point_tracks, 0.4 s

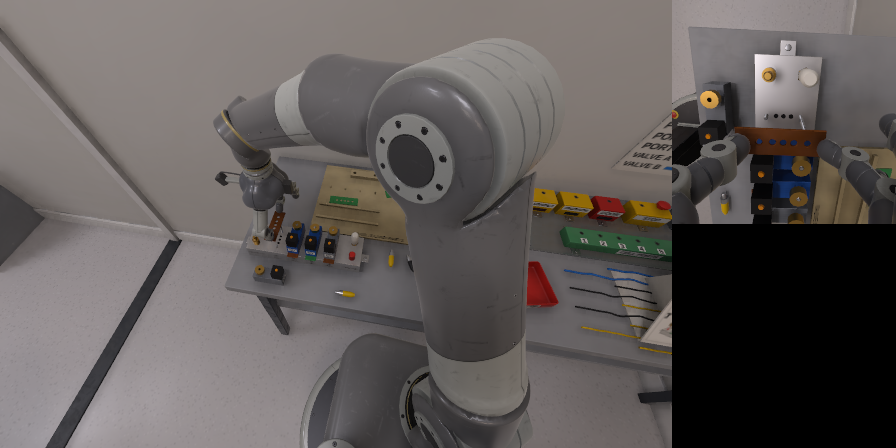R -158 -11 725, 0 56 83, 18 -81 55, 63, tips 0 -44 176, 30 95 176, 0 42 178, -30 95 176. Camera 731, 0 -56 -83
0: (263.3, 187.3, 0.626)
1: (267.9, 232.2, 0.702)
2: (277.8, 205.8, 0.748)
3: (0.000, -0.044, 0.176)
4: (0.030, 0.095, 0.176)
5: (0.000, 0.042, 0.178)
6: (-0.030, 0.095, 0.176)

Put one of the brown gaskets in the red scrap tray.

0: (294.1, 174.8, 0.598)
1: (294.6, 219.8, 0.680)
2: (306.1, 198.7, 0.716)
3: (0.000, -0.035, 0.175)
5: (0.000, 0.027, 0.176)
